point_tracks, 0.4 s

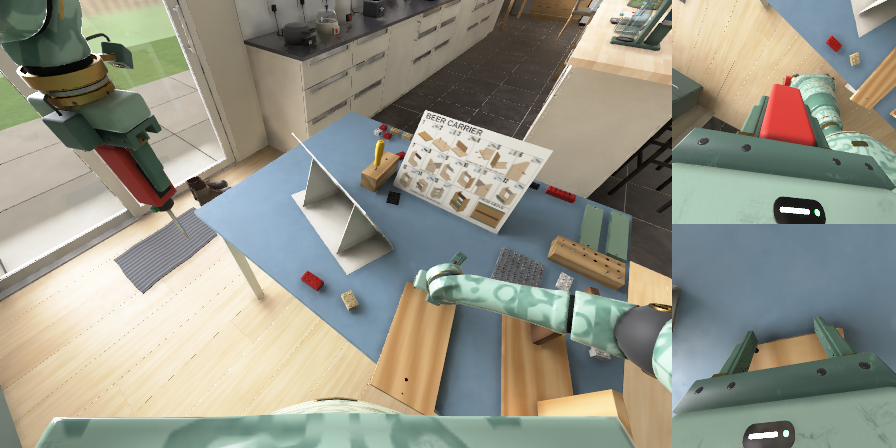R 281 189 739, 20 28 94, 89 35 -29, 80. L -283 -68 374, -2 63 77, 97 19 -14, 42. Base. Head 0 50. Camera 710, 0 -64 -77
0: (438.6, 285.4, 0.627)
1: (414.2, 280.4, 0.754)
2: (448.4, 294.8, 0.725)
10: (82.5, 93.6, 0.281)
11: (162.1, 180.7, 0.369)
12: (125.8, 173.8, 0.378)
base: (0.000, 0.000, 0.000)
head: (-0.001, 0.874)

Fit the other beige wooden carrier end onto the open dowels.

0: (432.4, 304.7, 0.596)
1: (408.2, 296.3, 0.724)
2: (443.7, 312.2, 0.694)
10: (81.6, 92.6, 0.280)
11: (158.7, 179.6, 0.369)
12: (128.1, 173.7, 0.376)
